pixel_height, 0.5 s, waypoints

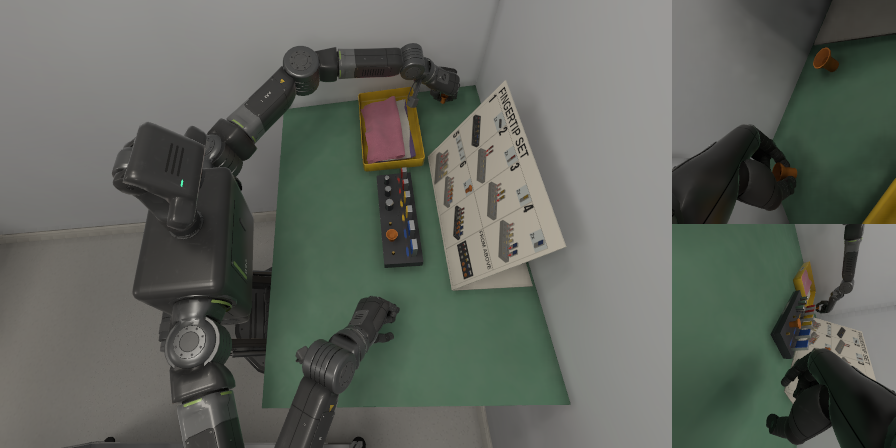R 8 760 128, 57 82 -4, 7 0 100, 25, tips 15 19 125, 15 75 126, 6 43 74, -10 40 66, -21 40 59. L 236 812 842, 10 91 41, -97 0 24, 1, tips 16 -36 123, 16 -61 125, 7 -45 63, -10 -42 56, -22 -41 51. Base. Camera 846, -13 89 45, 99 14 0

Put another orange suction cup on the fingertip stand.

R388321087500500500501t500500500i500500500m500500500r500500500l499500500 L434095085500504499499t501492497i501509497r500500500l500500500 B500500500
